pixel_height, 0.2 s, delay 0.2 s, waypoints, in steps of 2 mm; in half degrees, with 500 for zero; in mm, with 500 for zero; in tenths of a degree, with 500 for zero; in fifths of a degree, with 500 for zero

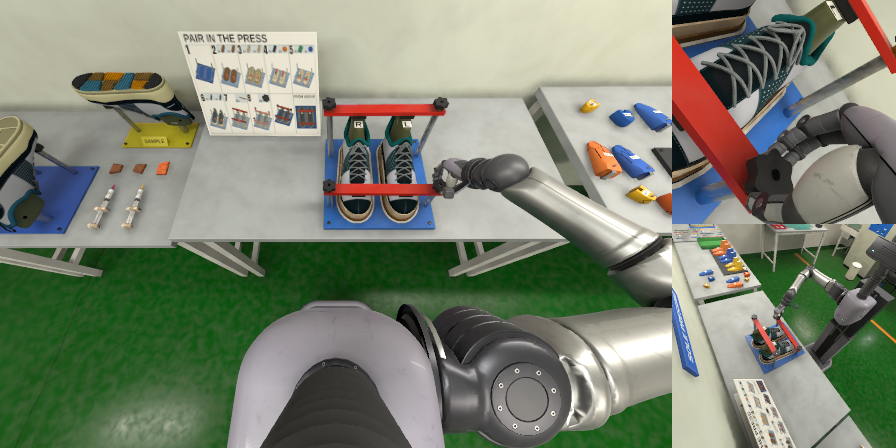R 284 516 348, 0 100 0, -14 0 99, 29, tips 13 19 104, 19 60 105, 5 61 105, -8 34 53. Base. Head 0 66. Camera 1444, 0 91 41, 100 0 0

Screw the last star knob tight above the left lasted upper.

R439184464500568499486t504535485i498481494m500481492r500500497 B500500500 E505497
